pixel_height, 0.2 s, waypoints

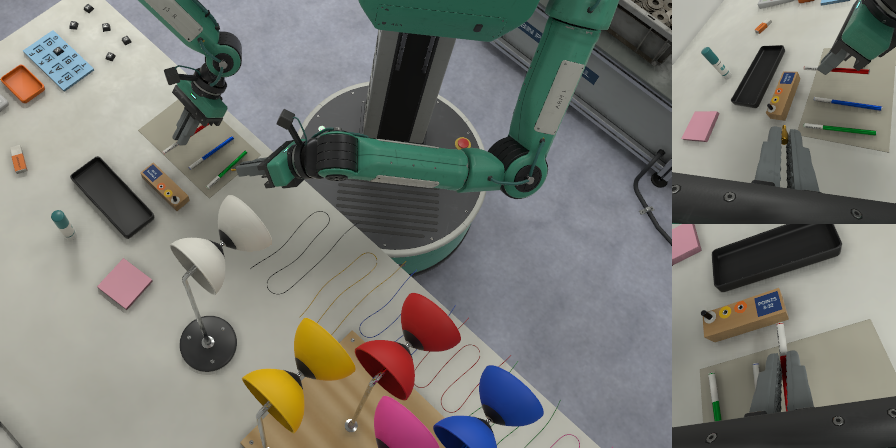R -243 1379 798, -45 76 -47, -64 9 76, 6. L -99 1287 679, -82 56 15, 46 47 76, 7. Camera 1437, 5 91 40, 100 -6 0

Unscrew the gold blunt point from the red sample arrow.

R181135034509489508494 L240162142480516503494
